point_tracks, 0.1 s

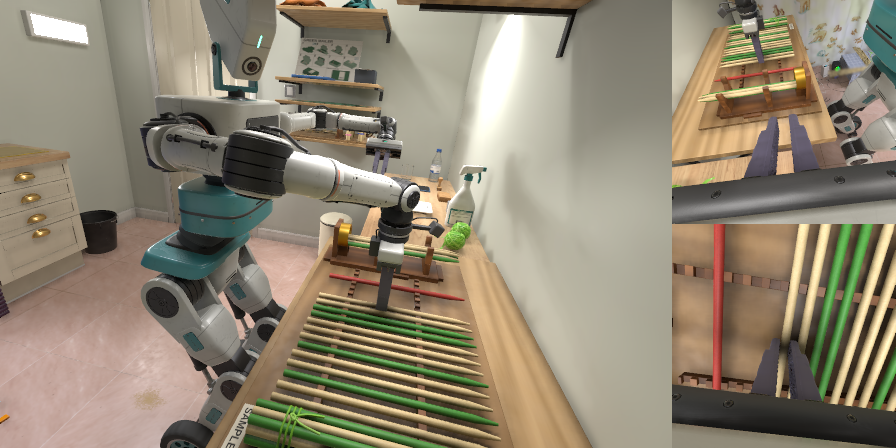R 105 181 721, -8 92 38, -21 35 -91, 13. L 145 -165 1100, -23 82 -53, -97 -16 18, 16. Base. Camera 467, 8 -92 -38
0: (388.8, 256.0, 0.676)
1: (381.7, 298.5, 0.736)
2: (380.5, 307.0, 0.705)
10: (382.1, 151.1, 1.163)
11: (371.7, 174.7, 1.103)
12: (382.0, 176.0, 1.097)
base: (0.000, 0.000, 0.000)

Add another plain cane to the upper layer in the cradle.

0: (388.7, 256.0, 0.675)
1: (381.6, 298.6, 0.736)
2: (380.5, 307.2, 0.705)
